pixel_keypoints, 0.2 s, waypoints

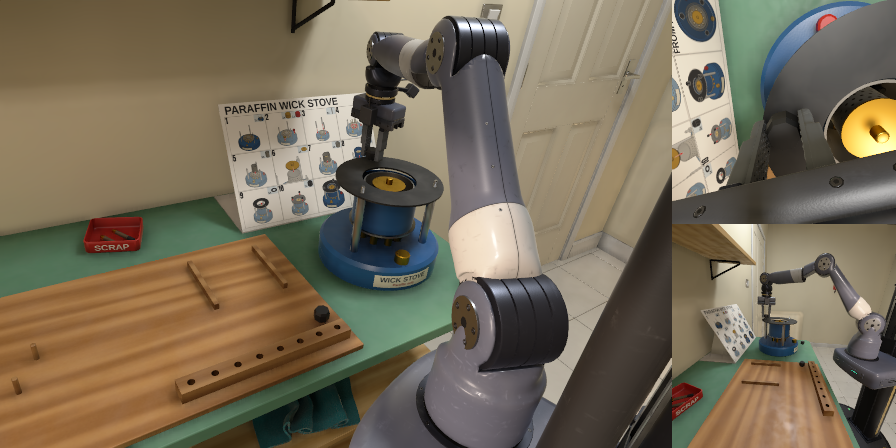R 81 -160 1124, -10 85 51, 74 41 -53, 28. Base. Camera 650, 10 -85 -51

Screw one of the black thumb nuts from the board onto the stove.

R542316500531387502538399498 B500500500
